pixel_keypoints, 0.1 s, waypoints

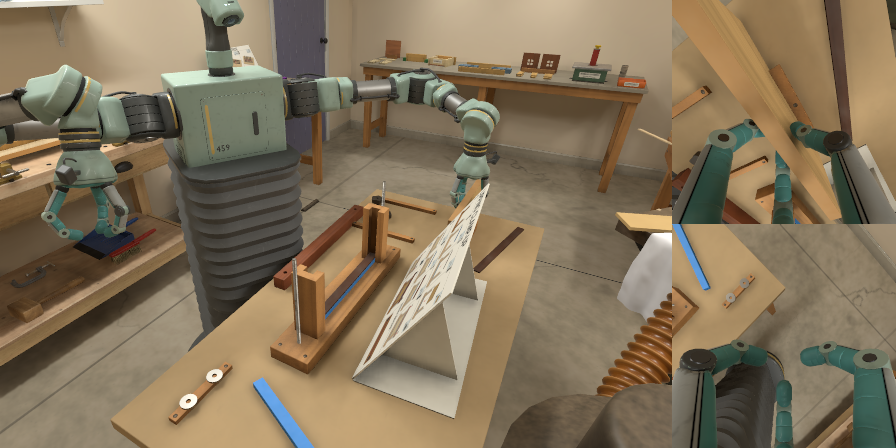R -419 22 728, 5 98 21, -96 -1 27, 40, tips 0 -28 132, 24 14 133, -24 14 133. L 368 -59 1180, 0 87 50, 87 25 -43, 26, tips 0 16 149, 19 -13 147, -19 -13 147. Base. Camera 651, 0 -87 -50

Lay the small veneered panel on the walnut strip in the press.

R250414499277517499247516501t500500500i500500500m500500500 L634405498634467500623463495t500484493i492515494m508515494 B500501499
